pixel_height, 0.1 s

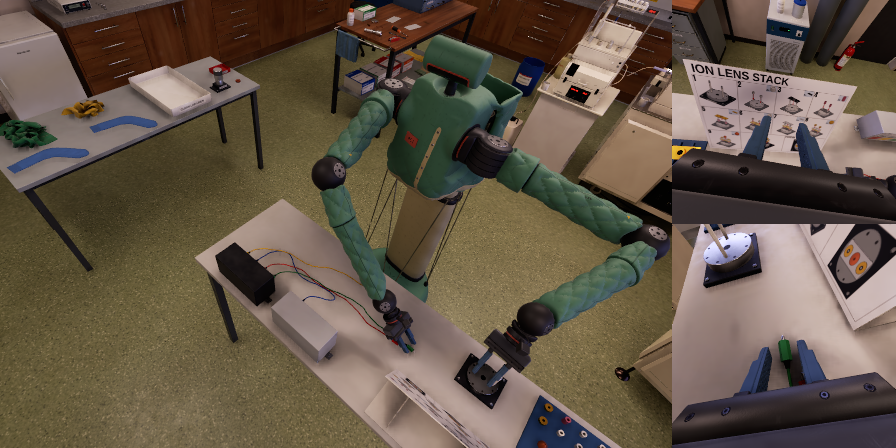R 377 1308 552, 53 69 -49, -68 0 -73, 36. L 483 991 340, -55 67 -50, -67 0 74, 36. Base. Camera 1326, 6 75 66, 100 -8 0

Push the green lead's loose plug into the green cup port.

R408345018500500500464 L483375334
